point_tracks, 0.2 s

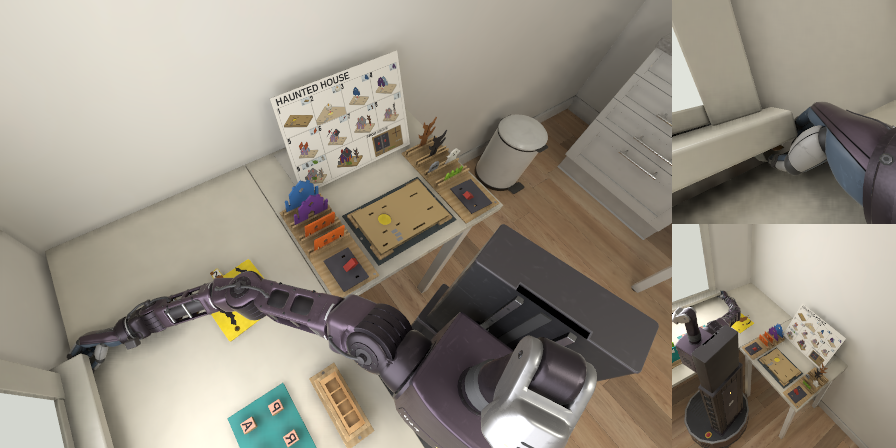R -590 336 834, -44 90 -5, -88 -44 -17, 11, tips 13 23 105, 13 55 105, 5 37 62, -8 34 56, -18 33 51. Base. Camera 921, 3 -51 -86
0: (102.6, 321.6, 0.840)
1: (85.0, 371.6, 0.837)
2: (71.6, 366.7, 0.832)
3: (0.013, 0.023, 0.105)
4: (0.013, 0.055, 0.105)
5: (0.005, 0.037, 0.062)
6: (-0.008, 0.034, 0.056)
7: (-0.018, 0.033, 0.051)
base: (0.000, 0.000, 0.000)

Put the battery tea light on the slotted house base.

0: (102.0, 322.0, 0.839)
1: (84.3, 372.1, 0.836)
2: (71.0, 367.3, 0.831)
4: (0.013, 0.056, 0.105)
5: (0.005, 0.036, 0.063)
7: (-0.017, 0.033, 0.050)
